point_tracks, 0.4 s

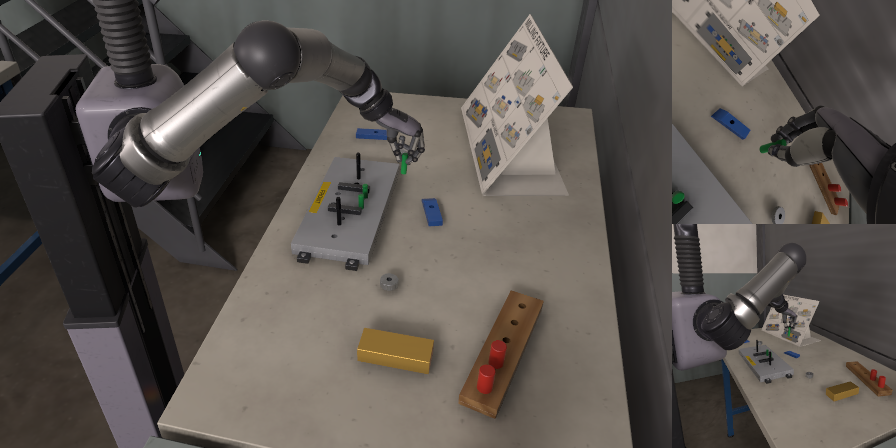R 133 -132 1222, 4 79 61, 100 2 -9, 3, tips 13 32 105, 20 47 105, 5 49 106, -8 36 47. Base. Camera 1700, -4 -79 -61
0: (404.4, 100.1, 1.148)
1: (396.7, 155.8, 1.223)
2: (408.5, 155.9, 1.221)
3: (0.013, 0.032, 0.105)
4: (0.020, 0.047, 0.105)
5: (0.005, 0.049, 0.106)
6: (-0.008, 0.036, 0.047)
base: (0.000, 0.000, 0.000)

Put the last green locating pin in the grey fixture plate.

0: (365.6, 83.4, 1.231)
1: (361.0, 136.5, 1.305)
2: (370.8, 136.6, 1.303)
3: (0.014, 0.050, 0.098)
4: (0.018, 0.041, 0.103)
5: (0.004, 0.038, 0.100)
